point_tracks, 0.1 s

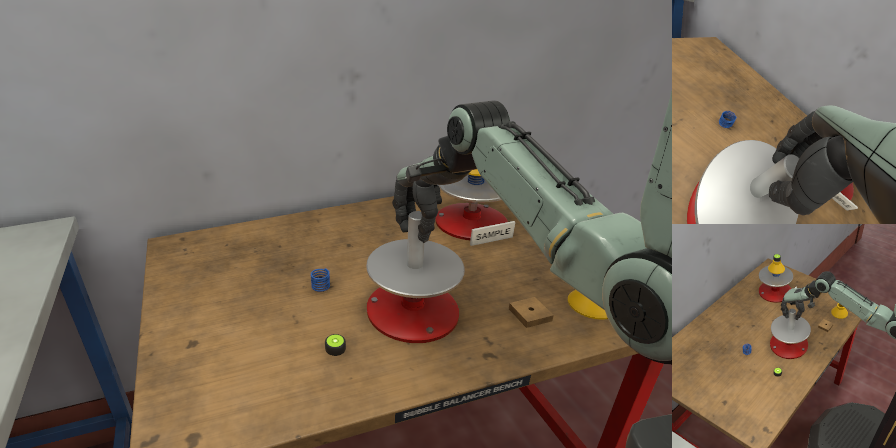R 150 6 898, 4 86 51, -36 -46 81, 23, tips 17 33 149, 32 75 150, 8 76 150, -13 52 67. Base. Camera 669, -4 -86 -51
0: (418.3, 167.5, 0.836)
1: (421.0, 231.8, 0.880)
2: (409.4, 220.9, 0.915)
3: (0.017, 0.033, 0.149)
4: (0.032, 0.075, 0.150)
5: (0.008, 0.076, 0.150)
6: (-0.013, 0.052, 0.067)
base: (0.000, 0.000, 0.000)

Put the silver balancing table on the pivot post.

0: (418.2, 167.7, 0.836)
1: (421.0, 232.0, 0.879)
2: (409.4, 221.2, 0.914)
3: (0.019, 0.034, 0.148)
4: (0.032, 0.075, 0.149)
5: (0.008, 0.075, 0.150)
